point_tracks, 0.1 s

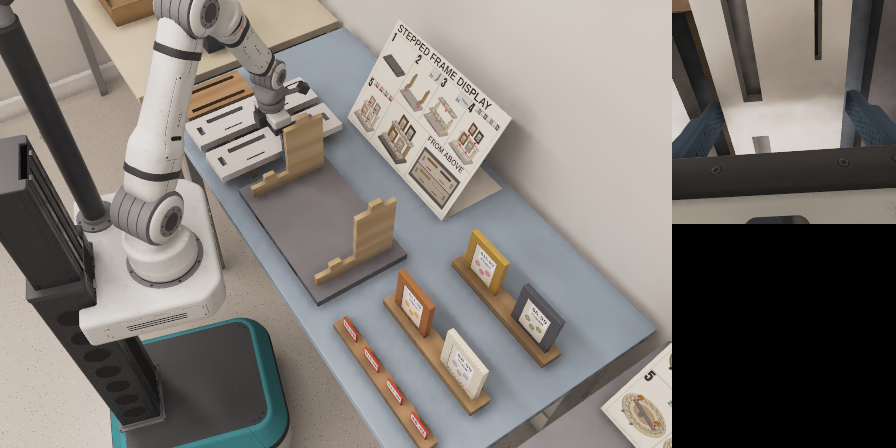R -156 -216 1683, 0 60 80, 53 68 -51, 110. Base. Camera 1252, 0 -60 -80
0: (270.7, 104.8, 1.588)
1: (262.8, 124.6, 1.717)
2: (286.9, 155.2, 1.650)
base: (0.000, 0.000, 0.000)

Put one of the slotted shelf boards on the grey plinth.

0: (270.3, 104.6, 1.587)
1: (265.1, 127.7, 1.708)
2: (283.7, 151.3, 1.657)
